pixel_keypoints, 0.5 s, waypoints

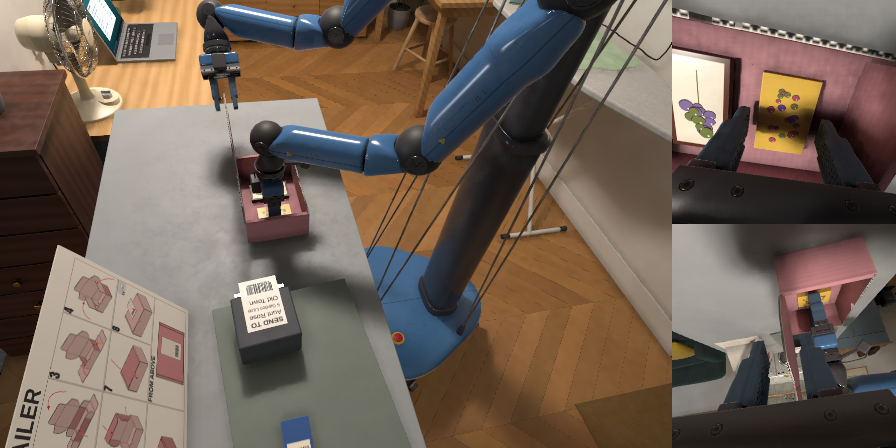R -279 -304 1081, 15 99 6, 97 -16 19, 33. L -160 -37 1073, -7 65 76, 25 75 -62, 67. Base. Camera 833, 7 -65 -76

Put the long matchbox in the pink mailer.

R384250500380323500401319500 L434402394436483400436441407 B500500500
